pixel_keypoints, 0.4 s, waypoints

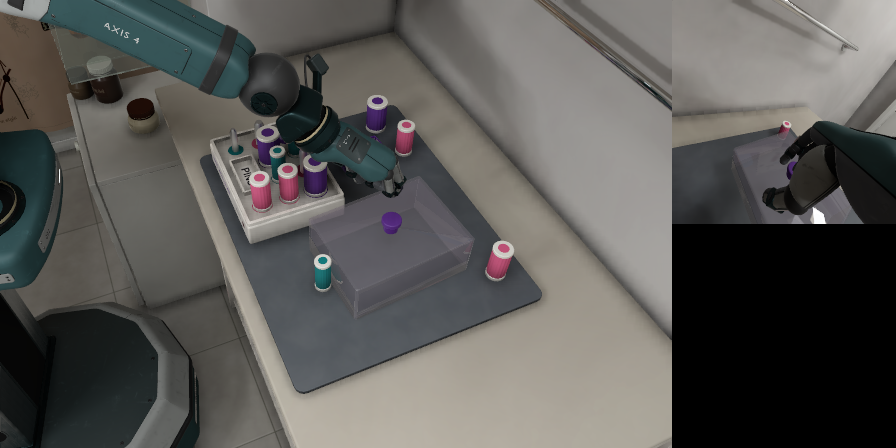R 58 -59 897, 16 37 92, 87 39 -31, 24, tips 15 20 124, 15 74 125, 6 43 74. Base. Camera 773, 1 -65 -76

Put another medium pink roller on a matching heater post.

R633456478628487483656511475t500500500i500500500m500500500
